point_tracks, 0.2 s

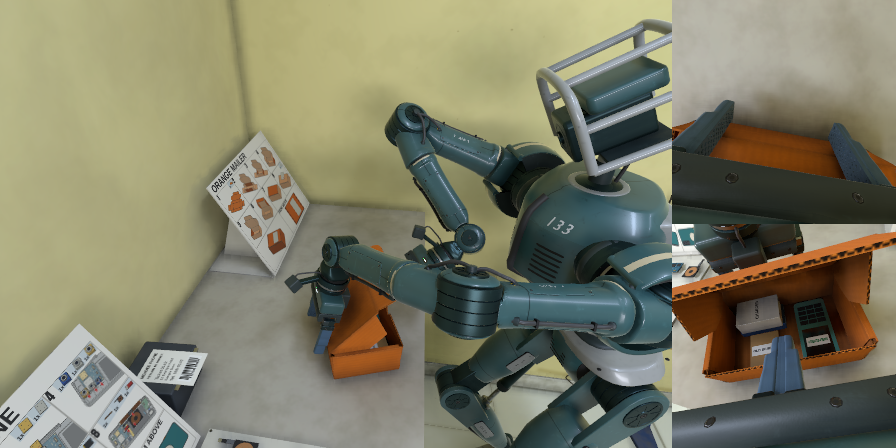R 119 154 942, -79 58 18, -19 -51 84, 0. L -44 229 931, -26 84 47, -17 -52 84, 100. Base. Camera 742, -2 -85 -53
0: (434.3, 262.1, 0.921)
1: (390.3, 295.9, 0.934)
2: (387.6, 290.1, 0.951)
10: (329.0, 285.4, 0.874)
11: (311.6, 308.9, 0.981)
12: (318.8, 349.2, 0.880)
base: (0.000, 0.000, 0.000)

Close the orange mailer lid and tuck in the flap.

0: (430.2, 267.8, 0.927)
1: (386.5, 301.4, 0.940)
2: (384.0, 295.5, 0.957)
10: (330.7, 290.3, 0.880)
11: (309.9, 313.1, 0.984)
12: (317.4, 353.5, 0.884)
